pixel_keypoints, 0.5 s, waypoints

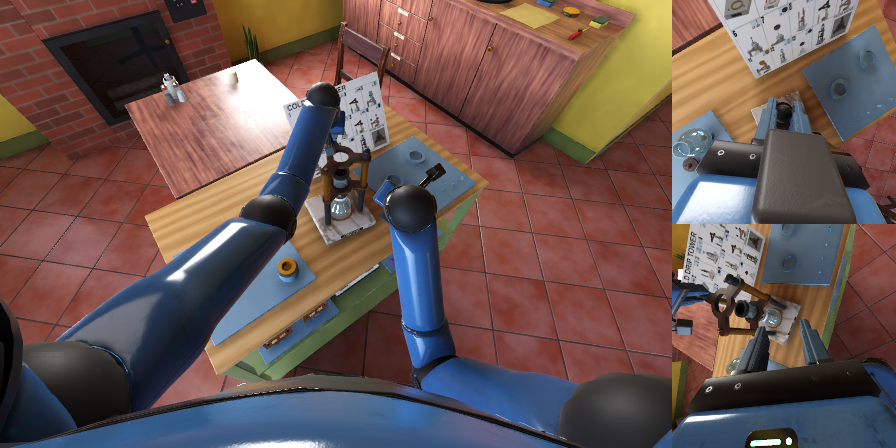R 131 -57 685, 5 -15 99, 81 58 4, 45. L -19 -269 881, 4 4 100, 100 7 -5, 22. Base. Head 3 57. Camera 916, 0 -54 -84

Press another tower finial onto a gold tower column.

R563469497543450498565474498 L490340495495364496489364495 B500500500 E500500
